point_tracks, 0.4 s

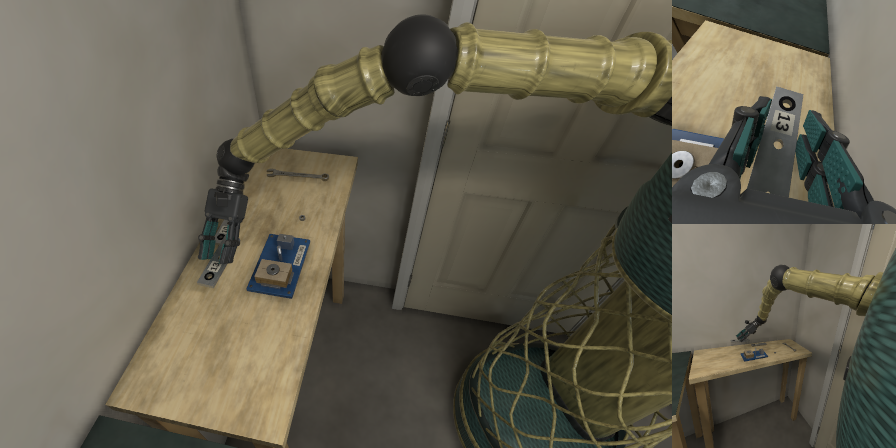R -278 70 883, -19 98 -2, -97 -18 17, 40. Base. Camera 819, -1 -68 -73
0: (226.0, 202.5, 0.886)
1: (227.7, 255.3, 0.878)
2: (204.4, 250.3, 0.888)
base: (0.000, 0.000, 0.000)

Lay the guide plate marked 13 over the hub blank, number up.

0: (261.5, 187.8, 0.908)
1: (263.2, 238.7, 0.901)
2: (244.4, 235.7, 0.908)
